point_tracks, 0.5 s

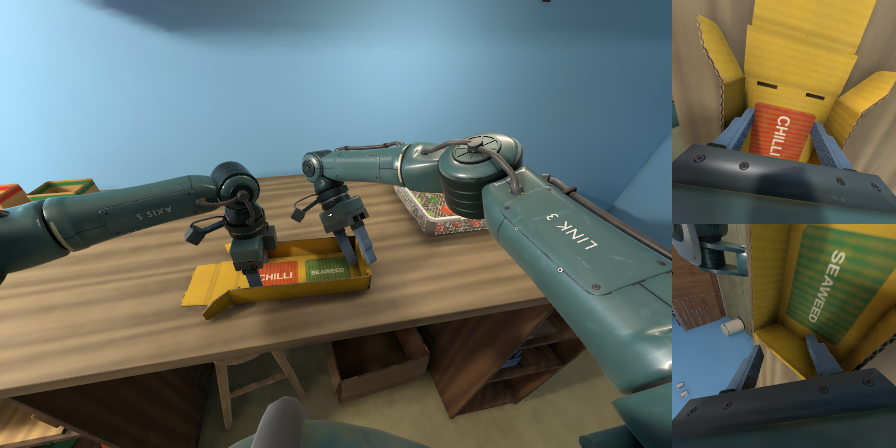R 51 71 520, 40 92 2, -45 18 87, 60. L -156 104 519, 1 79 62, -13 -61 78, 78. Base. Head -10 38. Camera 415, 0 -79 -61
0: (336.4, 204.2, 0.518)
1: (370.5, 255.7, 0.485)
2: (349.7, 258.2, 0.555)
10: (246.9, 228.1, 0.445)
11: (262.3, 256.0, 0.558)
12: (257.5, 292.3, 0.481)
base: (0.000, 0.000, 0.000)
head: (-0.176, 0.662)

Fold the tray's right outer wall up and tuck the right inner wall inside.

0: (344.5, 200.8, 0.524)
1: (367.8, 256.3, 0.481)
2: (352.8, 256.0, 0.557)
10: (248.3, 234.7, 0.454)
11: (263.0, 260.7, 0.566)
12: (258.8, 297.1, 0.490)
base: (0.000, 0.000, -0.001)
